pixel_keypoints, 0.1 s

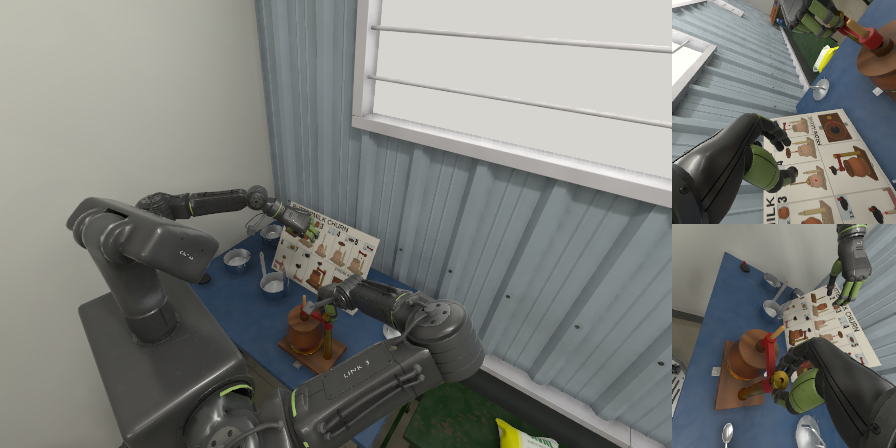R -22 262 915, -2 81 58, -42 -53 73, 22, tips 14 28 124, 24 65 125, 6 64 125, -10 41 57, -22 41 52. L -100 45 1107, 31 49 81, -88 -18 44, 32, tips 15 -23 124, 23 -70 125, 7 -70 126, -10 -40 66, -22 -39 60. Base. Camera 961, 2 -81 -58

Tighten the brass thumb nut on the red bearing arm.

R491591499492640504490629494t505519494i498490497m500492497r499501499l500500500 L456492500463516502478521498t500500500i500500500m500499500r500500500l501500500 B500500500
